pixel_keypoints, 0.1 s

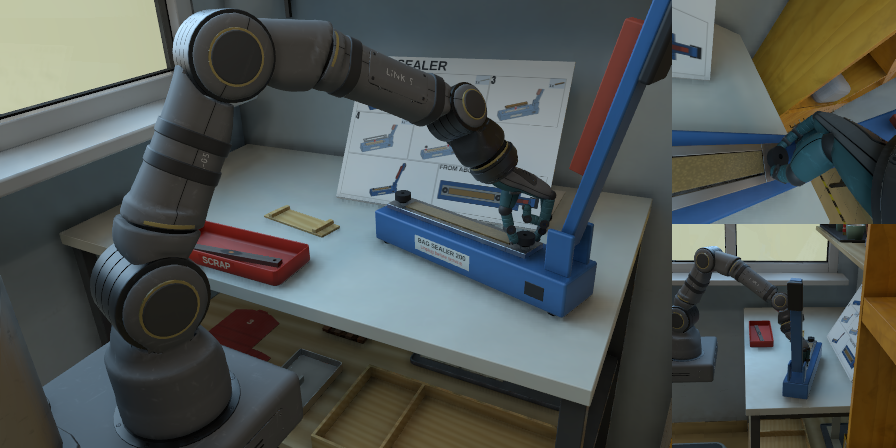R 272 15 841, 6 89 44, 100 -3 -9, 11, tips 6 23 104, 14 55 105, 6 37 54. Base. Camera 484, -7 -90 -43

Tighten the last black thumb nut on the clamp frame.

R693397499680513502694516495t512516496i501484495m500501498 B500500500
